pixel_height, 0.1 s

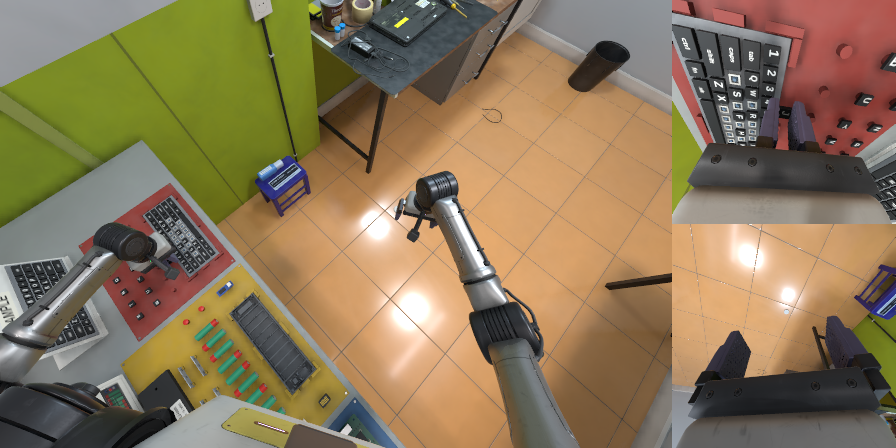R 239 715 300, 0 100 0, -97 0 26, 94. L -486 734 175, 0 100 0, -72 0 -69, 15. Camera 773, 0 93 36, 100 0 0

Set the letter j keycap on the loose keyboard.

R415216058500500500500 L168239039500500500494
